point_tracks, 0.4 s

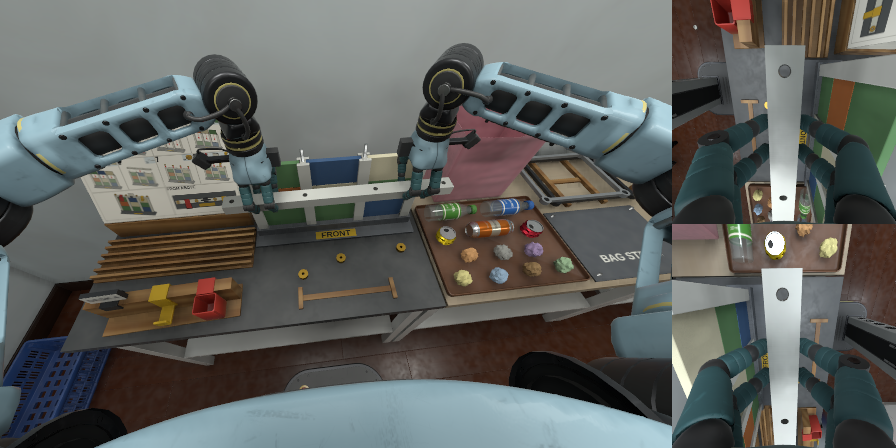R 166 -80 516, 0 58 82, 11 81 -57, 24, tips 18 -20 130, 19 20 130, -19 20 131, -19 -20 130. L -147 -49 495, 0 58 81, -12 -81 58, 24, tips 19 20 130, 19 -20 130, -19 -20 130, -19 20 131. Base. Head -6 55. Camera 660, 0 -58 -82
0: (429.1, 138.3, 0.418)
1: (408.5, 179.2, 0.528)
2: (414.5, 193.8, 0.503)
3: (0.018, -0.020, 0.130)
4: (0.019, 0.020, 0.130)
5: (-0.019, 0.020, 0.131)
6: (-0.019, -0.020, 0.130)
10: (247.4, 152.0, 0.398)
11: (265.1, 191.7, 0.508)
12: (264.0, 207.4, 0.483)
13: (0.019, 0.020, 0.130)
14: (0.019, -0.020, 0.130)
15: (-0.019, -0.020, 0.130)
16: (-0.019, 0.020, 0.131)
base: (0.000, 0.000, 0.000)
head: (-0.107, 0.954)

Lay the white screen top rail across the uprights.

0: (426.8, 91.7, 0.407)
1: (407.1, 145.5, 0.513)
2: (411.2, 154.2, 0.496)
3: (0.018, -0.002, 0.123)
4: (0.019, -0.009, 0.117)
5: (-0.019, -0.010, 0.116)
6: (-0.019, 0.010, 0.116)
10: (239.8, 103.2, 0.386)
11: (259.3, 156.9, 0.492)
12: (258.4, 166.3, 0.476)
13: (0.019, 0.002, 0.123)
14: (0.019, 0.009, 0.117)
15: (-0.019, 0.009, 0.116)
16: (-0.019, -0.010, 0.116)
